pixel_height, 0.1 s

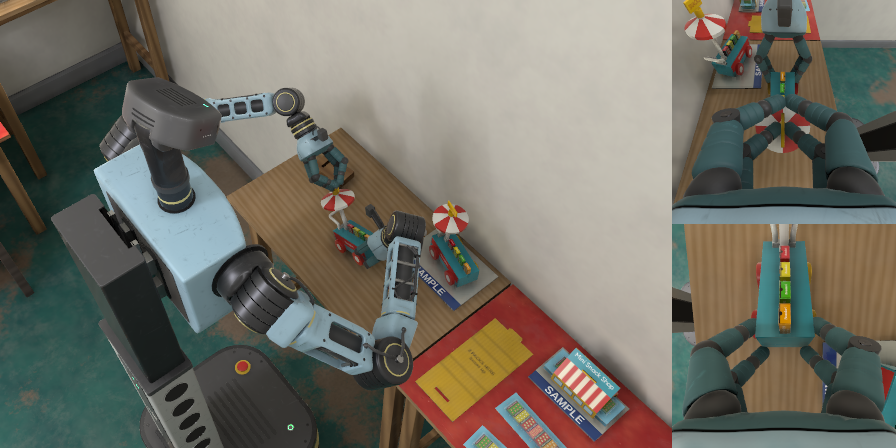R 70 1500 996, -27 90 35, 79 0 61, 49, tips 18 -31 130, 19 34 131, -19 27 131, -19 -25 130. L -23 1398 1118, 48 57 -66, -80 -2 -60, 0, tips 19 8 128, 19 -6 127, -19 -9 131, -19 6 131. Base. Camera 1578, -1 81 58, 100 2 0

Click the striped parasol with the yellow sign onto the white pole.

R374249078500500500485t500531489i502453478m502460478r502539478 L335185174t500473481i500536468m500543461r500457460 B500500500
